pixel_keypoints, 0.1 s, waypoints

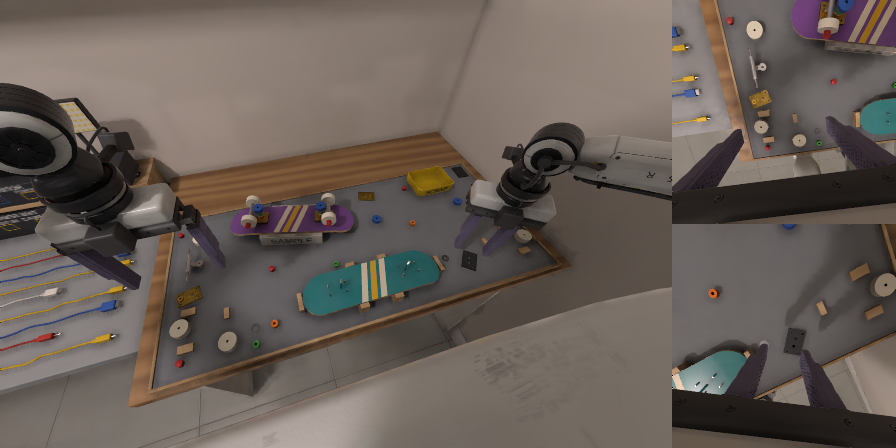R 316 50 560, -1 62 79, 94 27 -21, 50. L -271 79 413, 0 62 79, 96 -22 17, 128. Base. Camera 1348, 0 -62 -79

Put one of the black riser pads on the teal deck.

R667486515623528514655542511 L293517524383560518292593518 B500500500
